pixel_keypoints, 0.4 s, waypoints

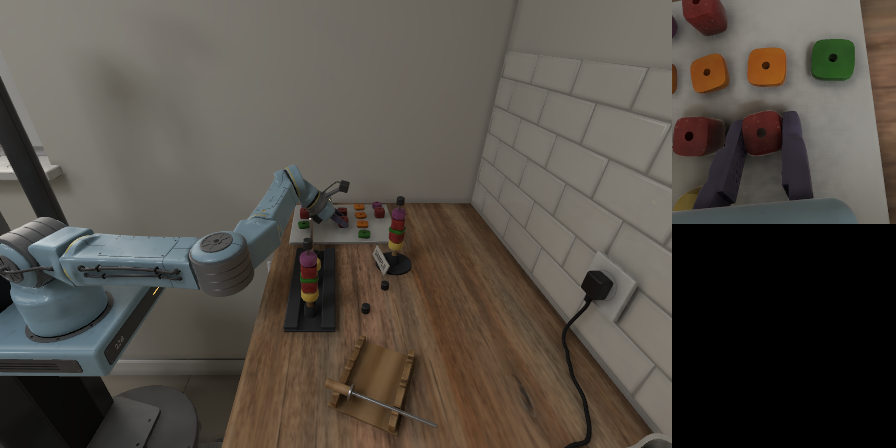R 22 -3 953, 73 54 42, 13 49 -86, 29. Camera 503, 1 -87 -50

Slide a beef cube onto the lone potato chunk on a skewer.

R475455492505486489508495496
